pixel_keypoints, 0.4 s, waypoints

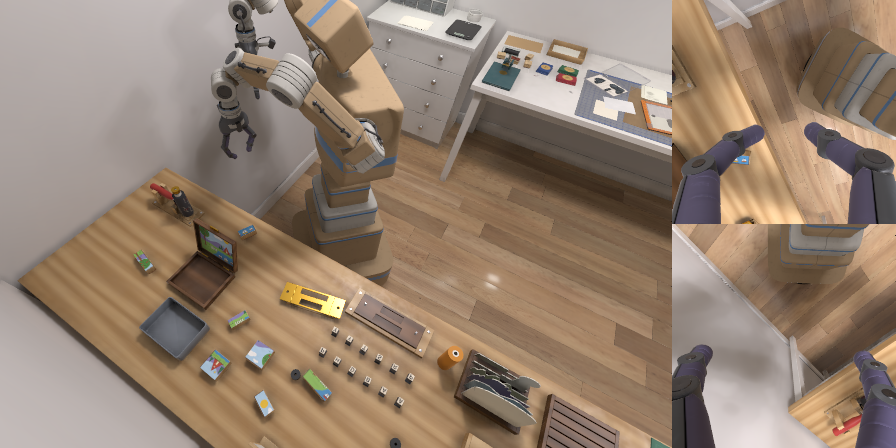R -281 -492 1142, -3 58 81, 24 80 -56, 126, tips 0 -74 146, 0 74 147. L -312 -239 1083, -3 58 81, 75 -52 40, 36, tips 0 27 146, 0 -26 147. Base. Camera 945, 3 -58 -81

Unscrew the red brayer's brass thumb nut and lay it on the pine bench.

R412236500417271500421306500 L397345500412385500398396500t500500500i500500500 B583541481
